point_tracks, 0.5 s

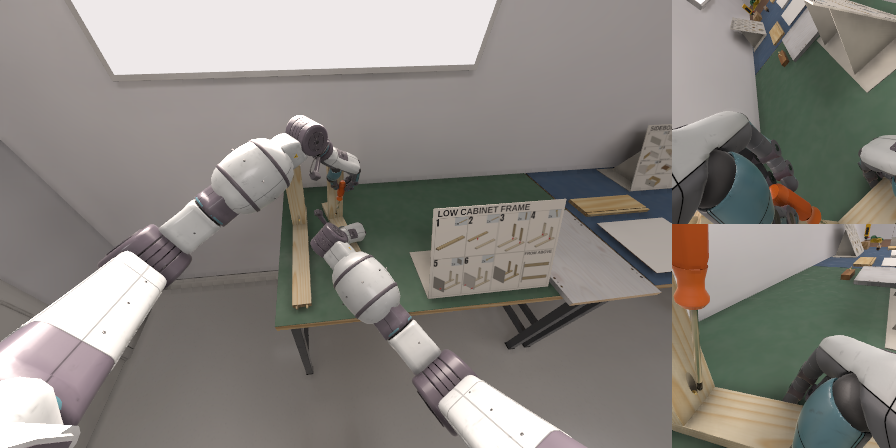R 39 50 952, -19 22 96, 94 -24 24, 34, tips 22 20 153, 22 94 155, 9 55 79. L 17 -133 824, -11 42 90, -96 18 -21, 12, tips 21 -43 152, 35 -77 155, 8 -73 154. Base. Head 2 46. Camera 1538, 0 -70 -72
0: (352.7, 229.8, 0.837)
1: (338.3, 237.3, 0.945)
2: (351.0, 233.8, 0.959)
3: (0.022, 0.020, 0.153)
4: (0.022, 0.094, 0.155)
5: (0.009, 0.055, 0.079)
10: (345.4, 161.5, 0.716)
11: (335.6, 184.8, 0.820)
12: (344.5, 183.4, 0.827)
13: (0.021, -0.043, 0.152)
14: (0.035, -0.077, 0.155)
15: (0.008, -0.073, 0.154)
base: (0.000, 0.000, 0.000)
head: (0.036, 0.802)

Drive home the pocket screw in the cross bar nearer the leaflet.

0: (352.7, 229.9, 0.838)
1: (340.1, 236.9, 0.948)
2: (349.2, 234.4, 0.958)
3: (0.023, 0.049, 0.147)
4: (0.026, 0.065, 0.147)
5: (0.009, 0.055, 0.080)
10: (345.1, 164.2, 0.722)
11: (337.0, 185.3, 0.830)
12: (342.6, 184.4, 0.834)
13: (0.027, -0.064, 0.145)
14: (0.031, -0.056, 0.147)
15: (0.008, -0.067, 0.152)
